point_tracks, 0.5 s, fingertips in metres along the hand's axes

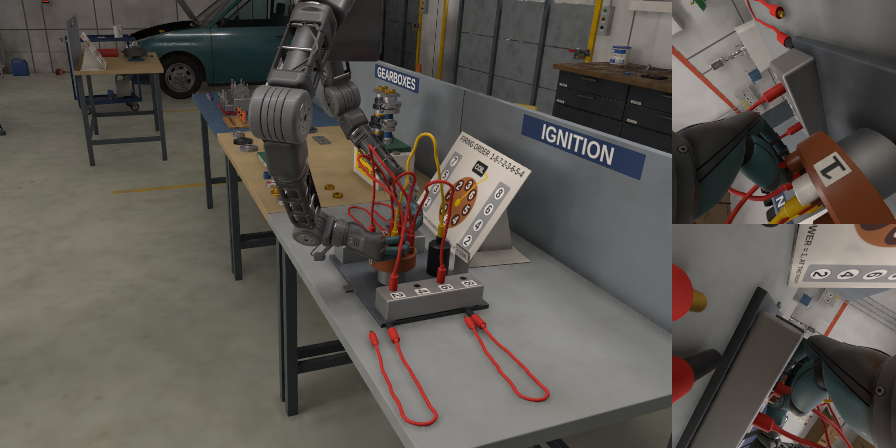R 158 13 1548, -65 39 -65, 76 26 -60, 12, tips 6 32 123, 26 58 125, 5 60 125, -13 58 123. L 155 53 1352, 87 -5 48, -46 -40 79, 7, tips 11 -32 124, 21 -55 126, 7 -54 126, -13 -47 122. Base. Camera 1500, 2 -92 -39
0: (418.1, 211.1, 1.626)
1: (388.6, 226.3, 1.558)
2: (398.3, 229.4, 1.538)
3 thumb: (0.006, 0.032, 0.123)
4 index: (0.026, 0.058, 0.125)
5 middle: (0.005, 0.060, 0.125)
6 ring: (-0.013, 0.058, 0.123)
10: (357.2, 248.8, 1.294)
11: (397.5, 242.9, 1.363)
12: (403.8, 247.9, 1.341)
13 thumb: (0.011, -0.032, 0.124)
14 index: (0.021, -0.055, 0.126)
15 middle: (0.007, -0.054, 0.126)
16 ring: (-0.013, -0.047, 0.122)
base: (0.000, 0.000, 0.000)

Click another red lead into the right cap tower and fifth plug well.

0: (415.6, 212.5, 1.632)
1: (387.9, 228.6, 1.560)
2: (394.0, 230.7, 1.548)
3 thumb: (0.016, 0.068, 0.106)
4 index: (0.019, 0.036, 0.114)
5 middle: (0.005, 0.049, 0.120)
6 ring: (-0.012, 0.050, 0.120)
10: (356.3, 249.5, 1.294)
11: (397.4, 244.4, 1.360)
12: (402.0, 248.1, 1.345)
13 thumb: (0.019, -0.070, 0.106)
14 index: (0.019, -0.033, 0.115)
15 middle: (0.005, -0.041, 0.119)
16 ring: (-0.012, -0.043, 0.119)
